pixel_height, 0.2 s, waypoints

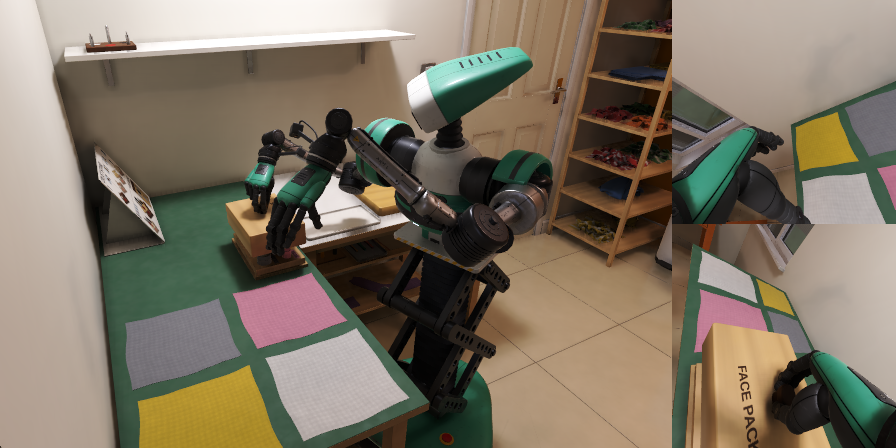R -228 642 1321, -7 100 -6, -27 -8 -96, 13, tips 15 33 124, 24 61 124, 5 63 125, -10 43 56, -22 42 51. L -78 439 787, 0 100 0, 70 0 71, 96, tips 15 12 123, 21 -106 124, 4 -106 125, -13 -107 122, -28 -104 102. Base. Camera 815, 0 47 88, 100 0 0

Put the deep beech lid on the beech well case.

R263207172501500501487t502522492i497489496m500487494r500500500l500500500 L295233376 B500500500
